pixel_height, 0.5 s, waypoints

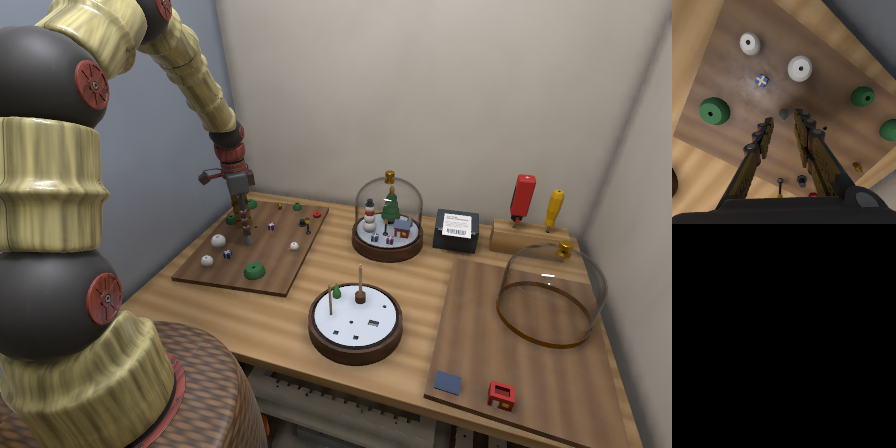R -286 585 919, 0 100 0, -37 0 93, 34. Base. Camera 668, -2 54 84, 100 3 0

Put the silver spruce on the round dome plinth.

R247238035500500500500 B500500500
